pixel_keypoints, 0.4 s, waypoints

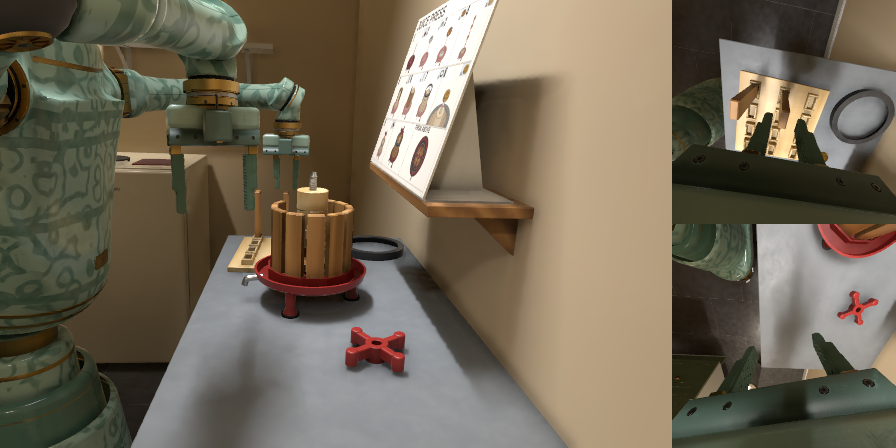R -156 -28 624, 1 99 13, 92 -6 39, 76. L -124 -100 1195, -3 97 24, 100 3 3, 32. Base. Camera 362, 4 -97 -24

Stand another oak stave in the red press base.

L450386504460458504439457503 B500500500
